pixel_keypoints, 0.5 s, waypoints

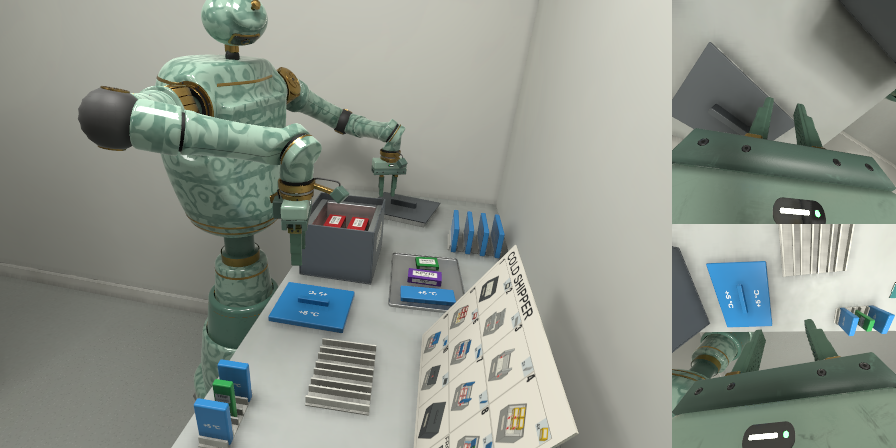R -76 54 816, -2 90 43, -3 43 -90, 56. L 178 -110 1411, -3 90 44, -99 3 -13, 30. Base. Camera 1498, 2 -90 -44

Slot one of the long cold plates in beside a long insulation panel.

R460457499464526499460554499 L552402500 B505614334
